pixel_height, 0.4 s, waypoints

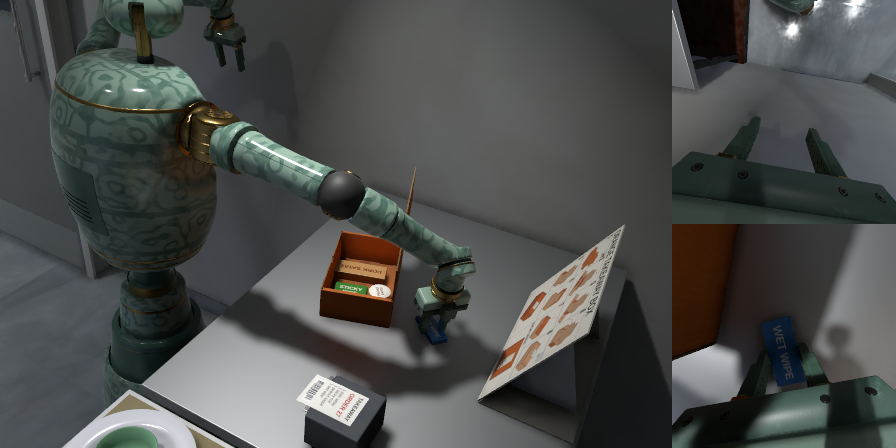R 279 961 1090, -6 98 19, 95 0 30, 40. L -274 631 1841, 13 98 15, -83 3 56, 64. Base. Camera 980, 3 54 84, 100 -6 0

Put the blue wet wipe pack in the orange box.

R432320034500500501497 L231064349500500501500 B500500500
